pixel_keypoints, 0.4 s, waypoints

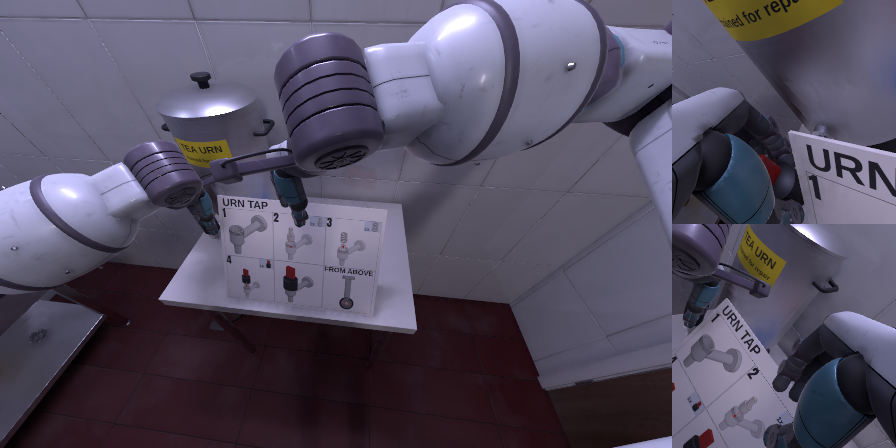R -79 -31 427, -3 64 77, -40 -71 58, 36, tips 21 30 153, 33 86 154, 9 87 154. L -343 -4 601, 0 68 73, 66 55 -51, 34, tips 21 -30 153, 34 -84 155, 9 -84 155. Base. Camera 628, 0 -68 -74

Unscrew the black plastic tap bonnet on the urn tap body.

R449391498462491495454459503t500500500i500500500m500500500 L351444501373509492371486508t500503500i500497499m500497500 B500500500
